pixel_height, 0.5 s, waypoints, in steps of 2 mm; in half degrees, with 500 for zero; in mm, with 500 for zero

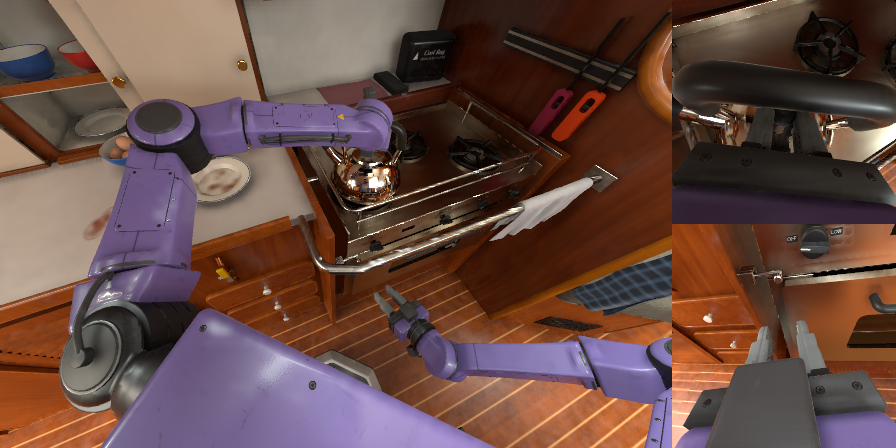R 139 656 219, -49 35 80, 85 0 52, 32. L 96 397 559, 15 70 70, 98 0 -22, 26. Camera 1436, 0 81 58, 100 0 0

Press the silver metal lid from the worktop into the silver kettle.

R383294390500500500500 L369145520499500500524
